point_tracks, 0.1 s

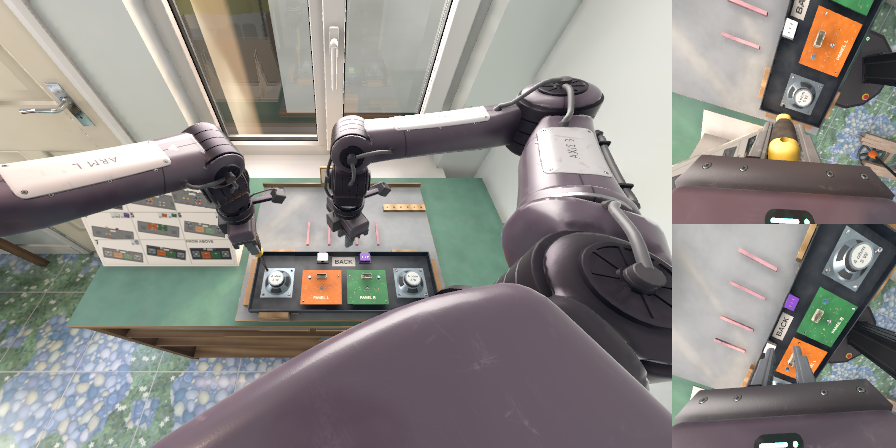R 24 35 653, -1 57 82, 50 71 -49, 25. L -200 47 621, 0 57 82, 23 80 -56, 32. Base. Head -30 55. Camera 733, 0 -57 -82
0: (346.4, 207.7, 0.554)
1: (339.8, 230.3, 0.664)
2: (348.9, 243.2, 0.642)
10: (237.9, 212.4, 0.523)
11: (253.8, 251.3, 0.607)
12: (252.6, 233.6, 0.636)
base: (0.000, 0.000, 0.000)
head: (-0.524, 0.960)

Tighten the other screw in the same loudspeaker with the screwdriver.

0: (346.3, 207.6, 0.555)
1: (339.7, 230.2, 0.664)
2: (348.8, 243.1, 0.642)
10: (237.9, 213.4, 0.524)
11: (251.2, 246.7, 0.616)
12: (254.8, 239.6, 0.628)
base: (0.000, 0.000, -0.001)
